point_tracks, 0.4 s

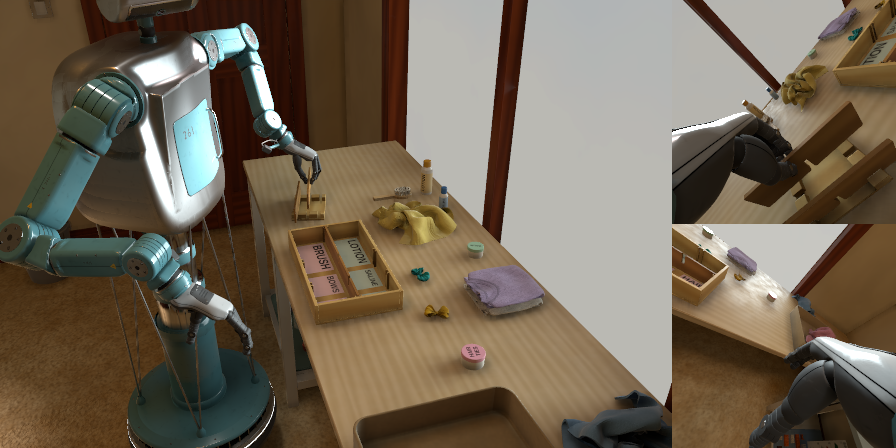R -228 230 1173, 3 87 48, 98 7 -19, 96, tips 15 -12 123, 21 106 124, 4 106 125. L -89 -143 1947, 11 87 48, -99 8 7, 1, tips 15 -40 124, 24 -56 125, 6 -56 126. Base. Camera 915, -3 -87 -48
0: (209.5, 290.4, 1.115)
1: (189.9, 337.9, 1.184)
2: (246.1, 344.1, 1.162)
3: (0.015, -0.012, 0.123)
4: (0.021, 0.106, 0.124)
5: (0.004, 0.106, 0.125)
10: (302.5, 144.1, 1.890)
11: (304.1, 179.0, 1.948)
12: (310.7, 178.4, 1.947)
13: (0.015, -0.040, 0.124)
14: (0.024, -0.056, 0.125)
15: (0.006, -0.056, 0.126)
base: (0.000, 0.000, 0.000)

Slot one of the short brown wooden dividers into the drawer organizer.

0: (209.4, 290.5, 1.115)
1: (189.9, 338.0, 1.184)
2: (246.0, 344.2, 1.162)
10: (305.5, 135.6, 1.820)
11: (307.9, 172.1, 1.878)
12: (314.0, 171.9, 1.874)
13: (0.016, -0.050, 0.121)
14: (0.023, -0.052, 0.123)
15: (0.006, -0.050, 0.123)
